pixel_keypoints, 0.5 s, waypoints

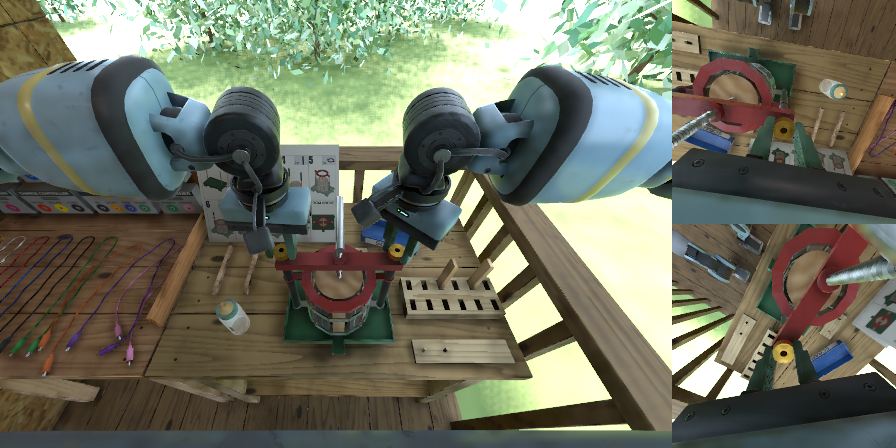R 105 44 406, -1 67 74, -71 -53 47, 26. L -92 44 404, 0 67 75, -100 -5 5, 27. Base. Head 0 48. Camera 588, 0 -67 -75

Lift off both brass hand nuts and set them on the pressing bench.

R576455496565533530553538466 L429458496441544481448531515 B500500500
